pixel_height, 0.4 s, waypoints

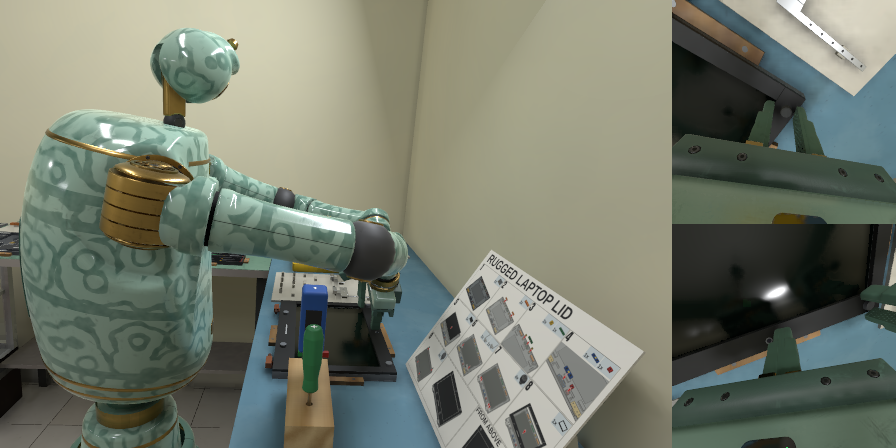R 127 453 1001, -2 95 32, -7 -32 95, 0. L 117 452 1133, 0 100 0, 92 0 39, 26. Base. Camera 488, 2 21 98, 100 -7 0

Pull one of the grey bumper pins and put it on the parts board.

R374328022499500501500 L367302033500501500474 B500500500
